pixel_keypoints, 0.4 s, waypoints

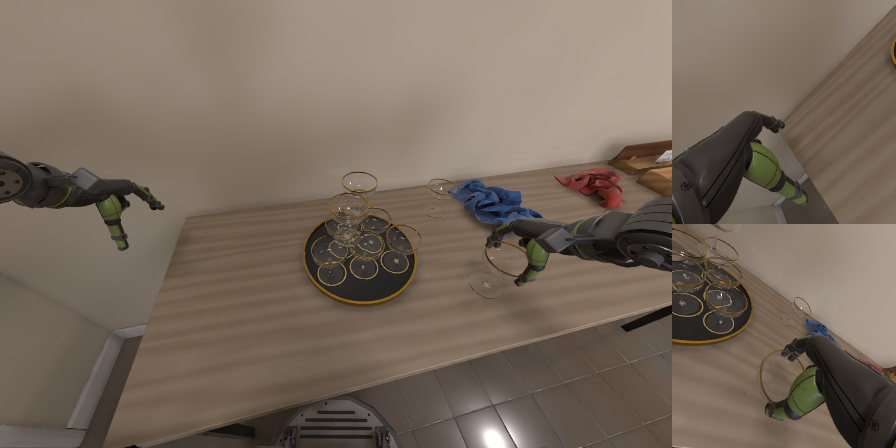R 349 76 460, 0 71 71, -5 -71 70, 76, tips 14 3 124, 24 94 125, 6 95 125, -10 40 59, -21 40 54. L -418 -2 483, -1 70 71, 0 71 -70, 96, tips 15 12 123, 24 -105 124, 7 -106 125, -10 -40 66, -21 -40 59. Base. Head 0 45. Camera 543, 0 -71 -71

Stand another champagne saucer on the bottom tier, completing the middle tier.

R677429458651529476636485457t501516500i499489501m500494500r500502497l500502497 L264426502287529502320471502t500500500i500500500m500499500r500500500l501500499
